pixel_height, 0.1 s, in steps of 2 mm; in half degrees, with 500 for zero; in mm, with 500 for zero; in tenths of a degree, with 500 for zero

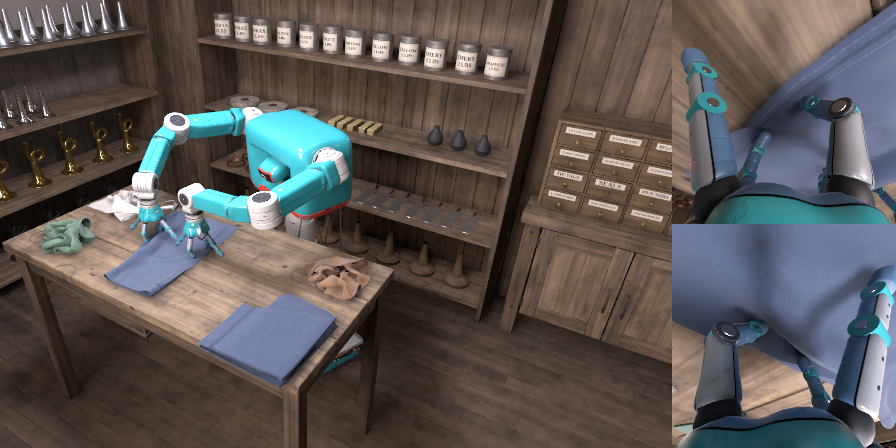R -627 957 1527, 0 100 0, -33 0 -94, 50, tips 0 -32 123, 95 0 110, 0 31 123, -96 0 108. L -444 955 1435, 0 100 -1, -33 0 -94, 50, tips 0 32 123, 90 0 114, 0 -32 123, -91 0 113. Base. Camera 1774, 2 50 86, 100 -3 0

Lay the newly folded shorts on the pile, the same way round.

R154236407500500500501t500500500i502500498m500500500r499500500 L199251408500500500501i504500497m500500500r497500497 B500500500
